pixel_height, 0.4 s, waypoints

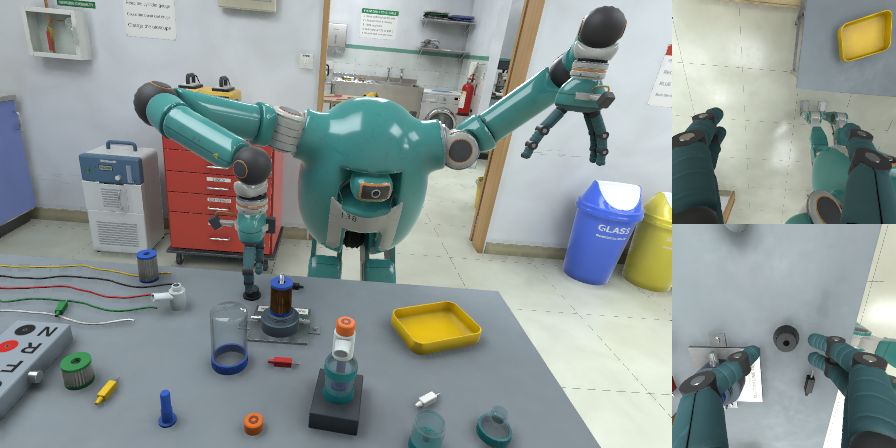R -137 450 747, 0 100 -1, -7 1 100, 53, tips 0 -36 145, 12 34 147, -12 35 146. L 479 163 835, 0 100 0, -100 0 -3, 126, tips 0 75 145, 12 -74 147, -12 -74 147. Base. Camera 500, 3 39 92, 100 -8 0

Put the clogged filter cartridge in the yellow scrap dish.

R262246138500499500503t500499500i500502500m500502500 L562153337 B500500500
